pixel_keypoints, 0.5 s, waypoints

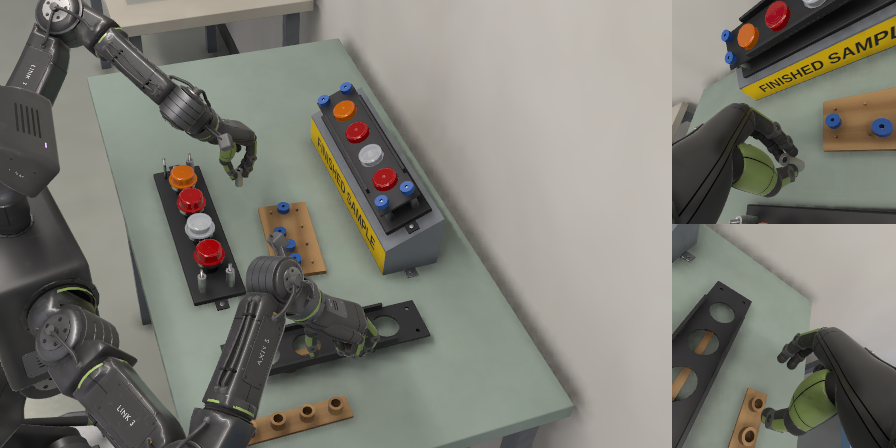R 2 199 1411, -6 72 69, 98 -9 17, 57, tips 15 10 124, 24 83 125, 6 83 125, -10 40 66, -21 39 60. L -193 -105 1756, -3 72 69, -74 45 -50, 6, tips 14 -35 124, 24 -55 126, 6 -57 125, -10 -43 56, -22 -42 51. Base. Camera 1261, 5 -72 -70

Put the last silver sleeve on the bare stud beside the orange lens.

R505610500475689499525680500t500500500m500500500r500500500l501500500 L328303517331380517335371517t502487496i498508497m500506497r500500500l500500500 B500500500
